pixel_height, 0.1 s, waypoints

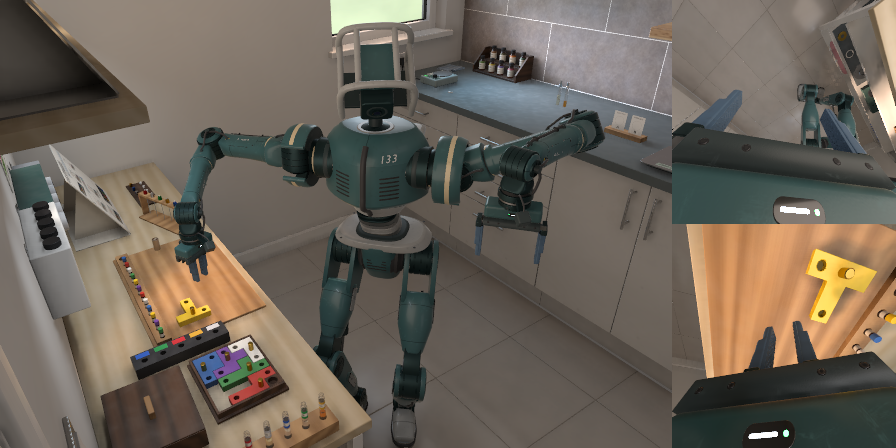R -446 926 1303, 0 100 0, -49 0 -87, 26. L 338 658 964, 0 100 0, -94 0 33, 110. Base. Camera 1013, -2 51 86, 100 4 0

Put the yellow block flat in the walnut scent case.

R199274087500500500500 L506252355 B512468599
